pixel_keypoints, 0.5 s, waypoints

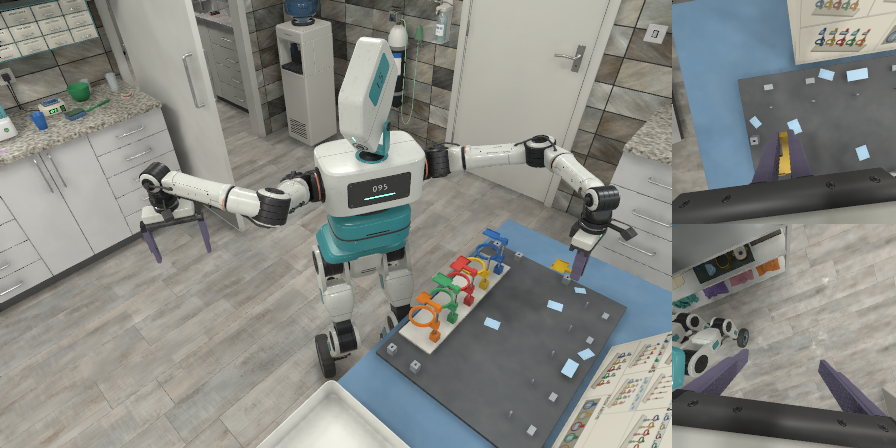R -437 82 1253, 5 77 64, -96 21 -18, 128. L 686 140 1239, 10 79 61, -70 49 -52, 14. Base. Camera 1079, -5 -77 -64

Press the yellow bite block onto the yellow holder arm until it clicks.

R336493500 L682497517673547521676542515
